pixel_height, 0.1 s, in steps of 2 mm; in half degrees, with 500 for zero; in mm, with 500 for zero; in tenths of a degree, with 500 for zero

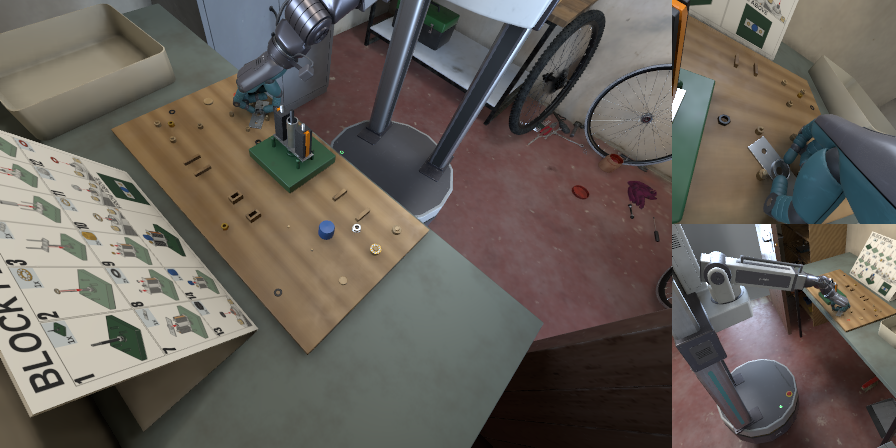R -127 507 582, -1 100 0, -98 -1 -20, 2, tips 18 30 105, 19 63 104, 7 33 78, -8 29 70, -17 31 62. Base. Camera 1325, 9 86 50, 99 -11 0

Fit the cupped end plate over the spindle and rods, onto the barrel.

R258109413500500500498t500506497i501493497m500499496r500499496l501500498 B500500500
